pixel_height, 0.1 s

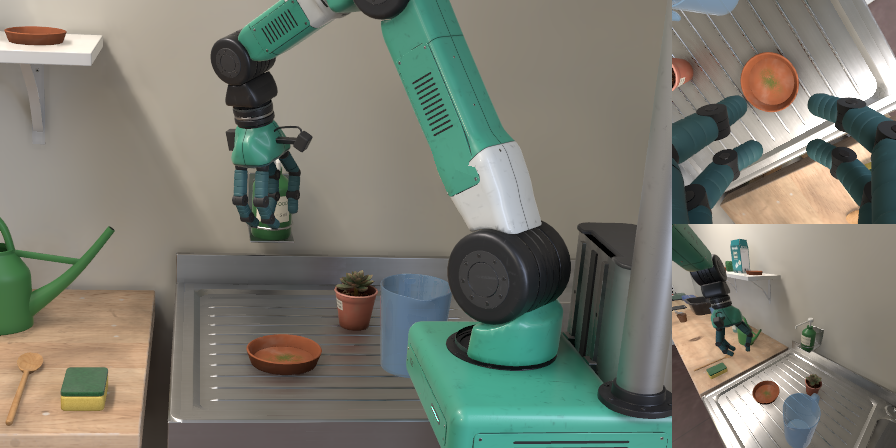R -74 469 1656, 19 97 13, -44 21 -87, 40, tips 18 -32 147, 18 24 147, -18 24 147, -18 -24 147. Camera 752, 2 28 96, 100 -5 0

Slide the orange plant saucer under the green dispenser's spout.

R256243229507516498494t500502500i500498500m500498500r500502500
